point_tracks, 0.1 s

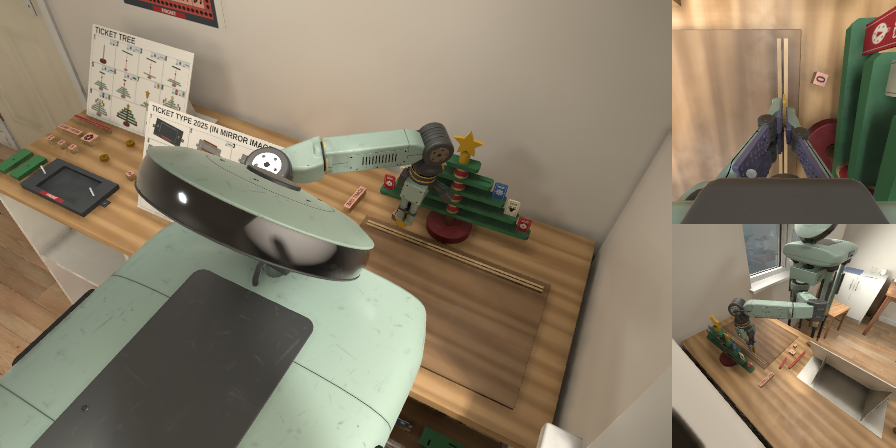R 178 -21 1252, -14 62 77, 48 -64 60, 2. Base. Camera 986, 0 -69 -73
0: (417.9, 182.6, 1.159)
1: (403.3, 217.6, 1.245)
2: (406.8, 212.2, 1.258)
base: (0.000, 0.000, 0.000)

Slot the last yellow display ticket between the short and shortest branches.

0: (432.8, 171.9, 1.128)
1: (416.5, 208.3, 1.214)
2: (419.6, 203.2, 1.226)
